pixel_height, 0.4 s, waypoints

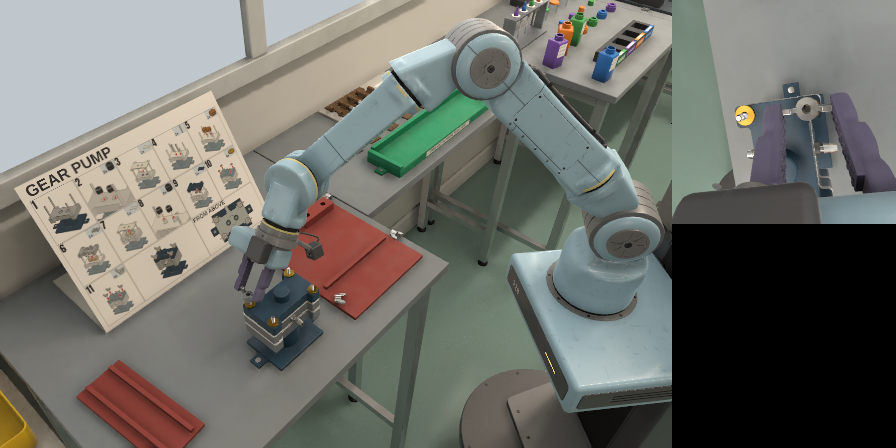R -128 730 623, -35 80 -49, -77 5 64, 30. Base. Camera 884, 0 68 73, 100 0 0

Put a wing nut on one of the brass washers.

R256296144500500500471 B500500500
